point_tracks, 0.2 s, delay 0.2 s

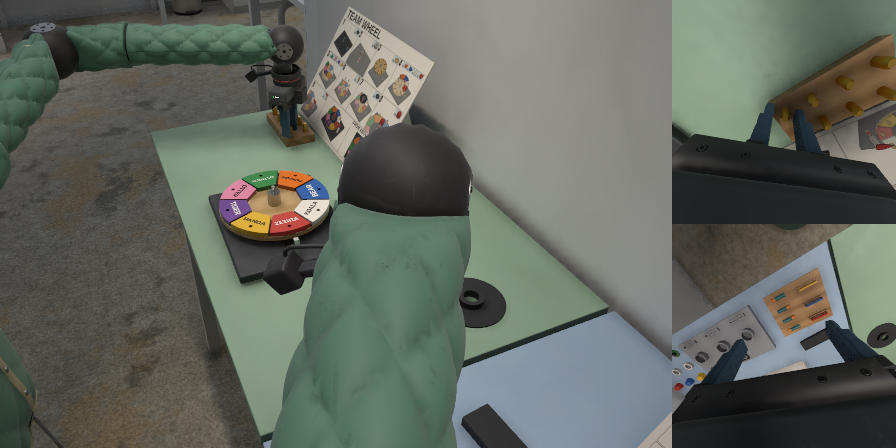R 46 145 504, 1 80 60, -15 -59 79, 110. L -114 -235 1422, 1 80 60, 37 -56 74, 28. Base. Camera 706, -1 -80 -60
0: (396.0, 288.0, 0.432)
1: (407.0, 456.6, 0.453)
2: (372.9, 333.3, 0.555)
10: (285.8, 81.4, 1.350)
11: (292.8, 123.4, 1.440)
12: (284.4, 131.9, 1.404)
base: (0.000, 0.000, 0.000)

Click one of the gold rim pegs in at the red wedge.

0: (396.2, 288.0, 0.432)
1: (407.1, 456.5, 0.453)
2: (373.0, 333.2, 0.556)
10: (285.4, 81.4, 1.350)
11: (290.3, 125.8, 1.430)
12: (286.9, 129.4, 1.415)
